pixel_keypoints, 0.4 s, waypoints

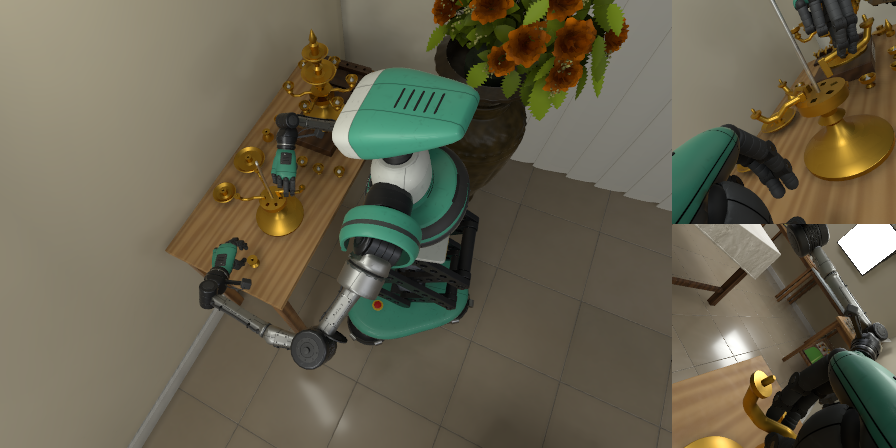R -151 -109 1338, -9 69 72, 2 72 -69, 6, tips 15 35 124, 23 56 125, 6 56 125, -10 43 56, -22 42 51. L -295 96 1305, 24 5 97, 10 99 -7, 22, tips 15 -28 124, 24 -65 125, 7 -66 125, -10 -40 66, -21 -39 59. Base. Camera 2022, -9 -44 -89

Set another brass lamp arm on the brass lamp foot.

R453408510454449507454454513t502519492i499491496m500492495r500500500l501499501 L388544500408550500407535500t500500500i500500500m500500500r500500500l500500500 B500500500
